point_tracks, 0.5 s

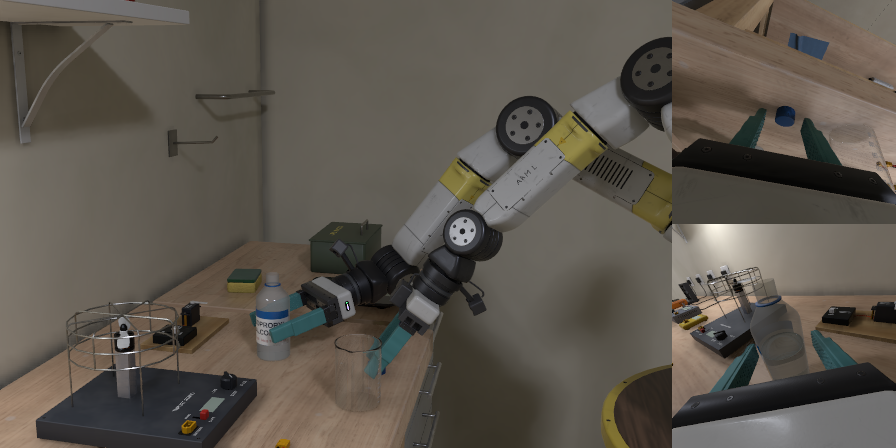R -117 174 1276, -86 34 -38, -45 -18 87, 82. L 65 225 1221, -57 79 23, -11 20 -97, 55. Camera 491, 0 -98 -21
0: (327.2, 298.3, 1.321)
1: (278.0, 333.8, 1.231)
2: (255.8, 315.9, 1.320)
10: (418.3, 303.9, 1.194)
11: (373.4, 368.9, 1.184)
12: (376.0, 351.5, 1.258)

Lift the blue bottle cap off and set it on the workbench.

0: (333.2, 295.2, 1.325)
1: (285.2, 331.0, 1.234)
2: (261.5, 312.3, 1.328)
10: (420.8, 297.0, 1.191)
11: (375.8, 362.1, 1.181)
12: (378.3, 345.0, 1.254)
